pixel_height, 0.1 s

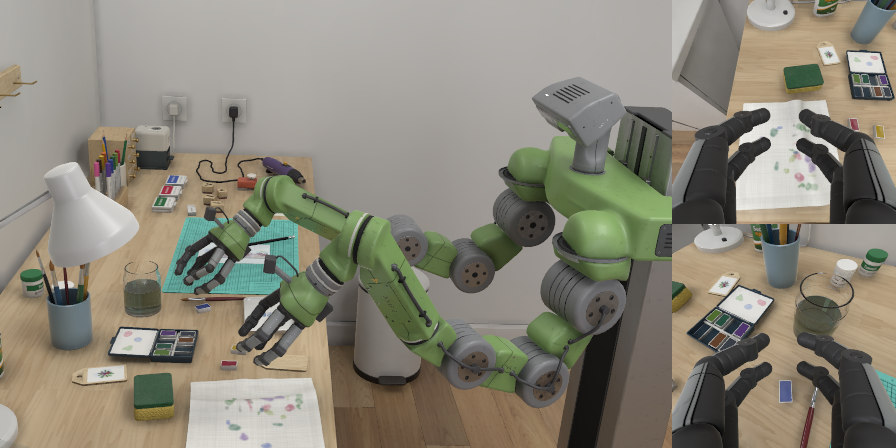R -265 731 1502, -66 63 -41, -53 0 85, 28, tips 18 -22 146, 18 22 147, -18 22 147, -18 -22 147. L -100 660 1130, -67 74 -3, -5 0 100, 30, tips 18 23 146, 18 -23 146, -18 -23 146, -18 23 146. Camera 811, 2 37 93, 100 -5 0

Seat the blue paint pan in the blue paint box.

R191285064500500500498t500501500i500498500m500498500r500502500 L252343150500500500501t500500500i500500500m500500500r500500500
